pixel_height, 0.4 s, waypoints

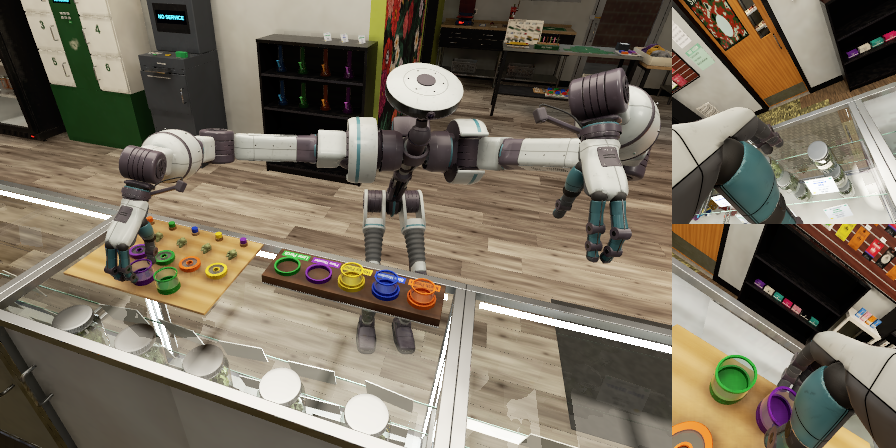R -470 630 767, 0 100 1, -32 1 -95, 49, tips 22 17 154, 30 87 155, 6 86 156. L 467 413 634, 0 100 0, -1 0 100, 119, tips 21 14 152, 30 -130 154, 6 -130 154. Base. Camera 678, 1 54 84, 100 -2 0

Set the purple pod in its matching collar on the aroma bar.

R137258074500500499483t501523496i500489497m500493497 L577230264500500500500 B500500500
